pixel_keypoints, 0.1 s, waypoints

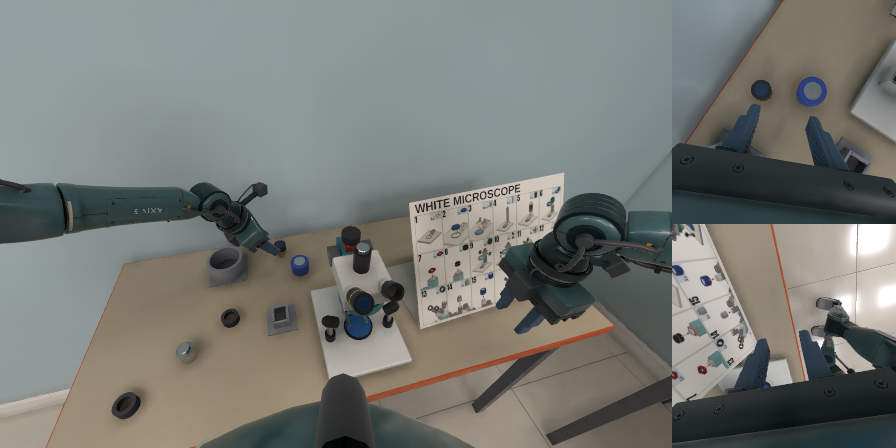R 305 156 473, -1 75 66, 24 65 -72, 37. L -170 46 694, 33 42 84, 58 61 -54, 56. Base. Camera 614, 0 -75 -66

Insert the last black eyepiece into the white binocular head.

R712567500 L404494590440534578425513574 B500501500
